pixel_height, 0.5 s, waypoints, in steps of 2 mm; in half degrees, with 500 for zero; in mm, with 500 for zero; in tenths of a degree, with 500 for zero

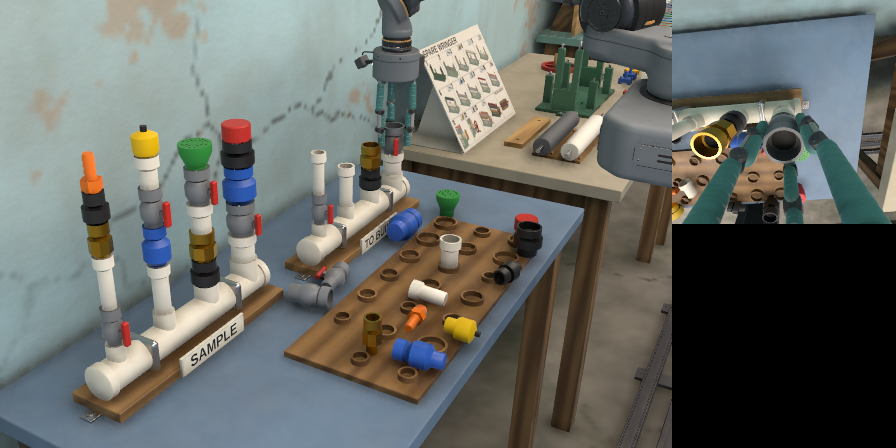R 129 566 1641, 0 100 0, -12 0 99, 51. Base. Camera 1504, 0 43 90, 100 0 0

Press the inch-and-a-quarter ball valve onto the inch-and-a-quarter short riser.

R392127480500490500491 B500500500
